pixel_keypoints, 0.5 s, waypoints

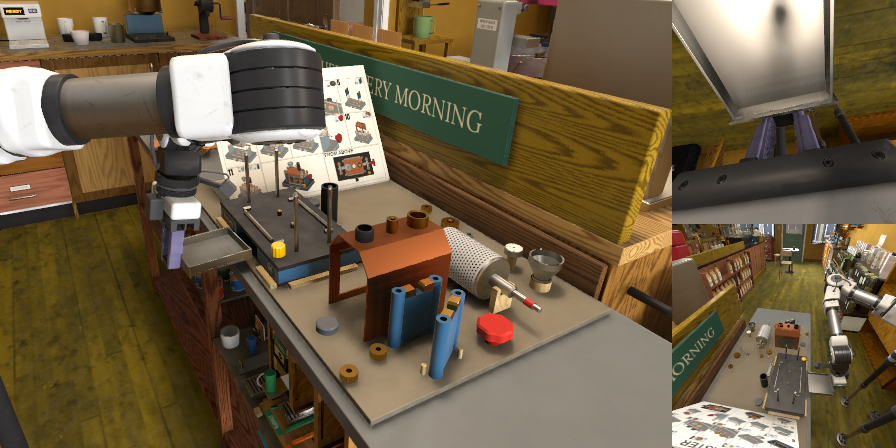R -285 57 866, -19 92 35, 56 39 -73, 22. Base. Camera 494, 2 -89 -46

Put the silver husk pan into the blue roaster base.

R347447507339540497344548515
